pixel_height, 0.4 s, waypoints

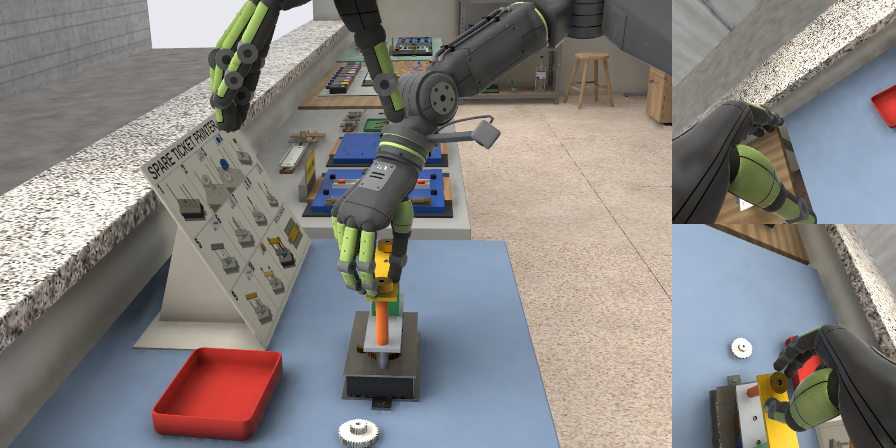R 42 361 833, 1 100 1, -69 1 -73, 31, tips 15 24 125, 24 70 125, 6 70 125, -10 40 66, -21 39 60. L -19 104 554, 0 100 0, 100 0 -5, 96, tips 15 12 123, 21 -106 124, 4 -106 125, -13 -107 122, -28 -104 102. Base. Camera 513, -1 33 94, 100 3 0

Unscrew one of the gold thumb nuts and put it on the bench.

R380278153500557500499t500500500i500500500m500500500l500499499 L313107410500500500500 B500500500
